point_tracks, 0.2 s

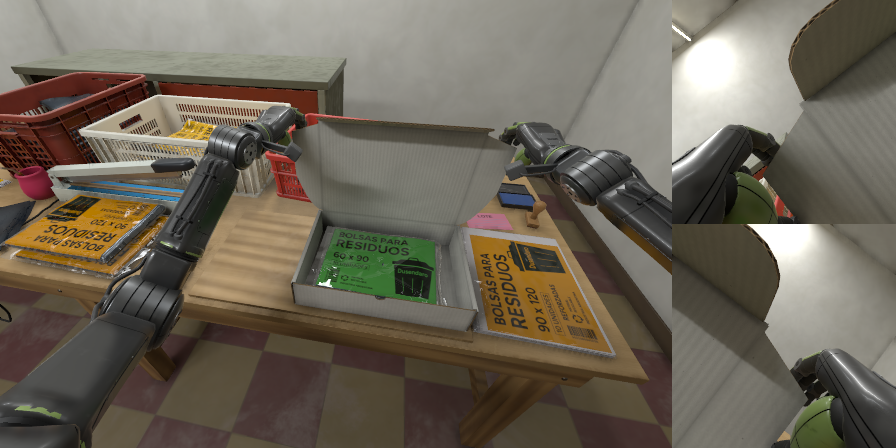R 373 -150 638, 1 11 99, 2 -99 11, 48, tips 14 15 124, 21 79 126, 4 78 125, -13 79 121, -27 81 109. L -94 -203 698, 23 14 96, -25 97 -8, 48, tips 14 -15 124, 23 -78 125, 7 -78 126, -10 -41 66, -21 -39 60. Base. Head 10 40. Camera 1345, 0 -76 -64
0: (543.0, 131.7, 0.518)
1: (505.3, 170.1, 0.634)
2: (503.7, 140.2, 0.641)
3: (0.014, 0.015, 0.124)
4: (0.021, 0.079, 0.126)
5: (0.004, 0.078, 0.125)
6: (-0.013, 0.079, 0.121)
7: (-0.027, 0.081, 0.109)
10: (274.3, 113.5, 0.582)
11: (292.3, 152.0, 0.695)
12: (299.6, 125.4, 0.701)
13: (0.014, -0.015, 0.124)
14: (0.023, -0.078, 0.125)
15: (0.007, -0.078, 0.126)
16: (-0.010, -0.041, 0.066)
17: (-0.021, -0.039, 0.060)
base: (0.000, 0.000, 0.000)
head: (0.173, 0.698)

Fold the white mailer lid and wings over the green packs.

0: (542.5, 134.8, 0.510)
1: (502.9, 172.6, 0.625)
2: (502.3, 142.3, 0.633)
3: (0.015, 0.015, 0.124)
4: (0.021, 0.079, 0.125)
5: (0.004, 0.079, 0.125)
7: (-0.027, 0.080, 0.109)
10: (274.7, 116.3, 0.572)
11: (293.9, 155.0, 0.684)
12: (300.5, 127.7, 0.690)
13: (0.015, -0.015, 0.125)
14: (0.024, -0.078, 0.126)
